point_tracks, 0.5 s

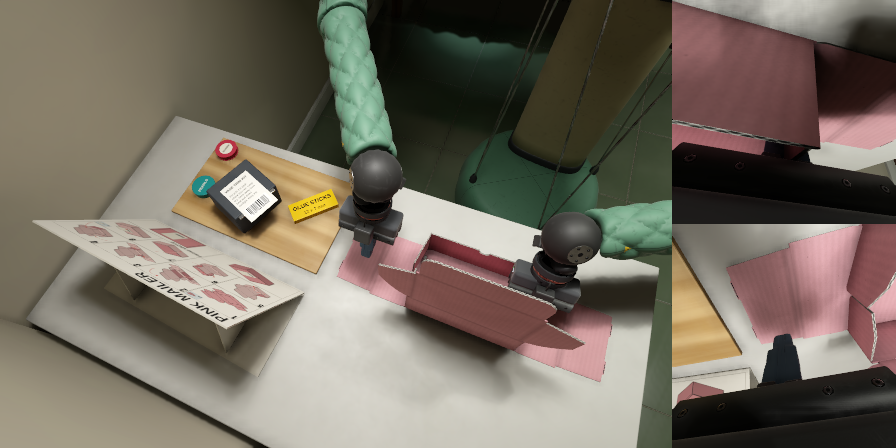R 64 53 862, -1 64 77, 91 32 -26, 0. L 366 186 827, -11 78 61, 91 33 -26, 2. Base. Camera 1671, -9 -45 -89
0: (370.5, 210.4, 0.769)
1: (361.6, 247.5, 0.864)
2: (370.8, 250.8, 0.859)
10: (547.3, 274.9, 0.753)
11: (527.5, 320.4, 0.824)
12: (515.8, 316.0, 0.830)
base: (0.000, 0.000, 0.000)

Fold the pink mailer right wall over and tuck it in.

0: (334.8, 224.9, 0.823)
1: (335.5, 247.9, 0.932)
2: (343.8, 251.0, 0.927)
10: (545.2, 276.2, 0.763)
11: (525.6, 321.4, 0.833)
12: (515.2, 317.5, 0.838)
